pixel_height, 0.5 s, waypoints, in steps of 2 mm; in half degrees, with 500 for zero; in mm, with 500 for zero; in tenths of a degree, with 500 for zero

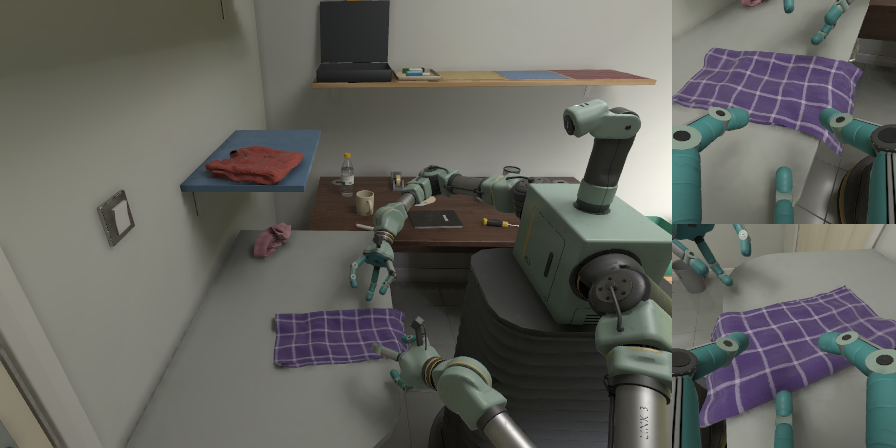R 80 678 857, -31 48 -82, -77 38 51, 74, tips 0 -45 147, 38 22 147, -39 23 147. L 119 690 637, -40 50 77, 74 -32 59, 74, tips 0 45 146, 39 -22 146, -39 -23 146. Base. Camera 1543, -1 48 88, 100 2 0

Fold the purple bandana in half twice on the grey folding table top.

R397283423481505505501t500500500i500500500m500500500 L409365417521503503501t500500500i500500500m499500500 B500500500
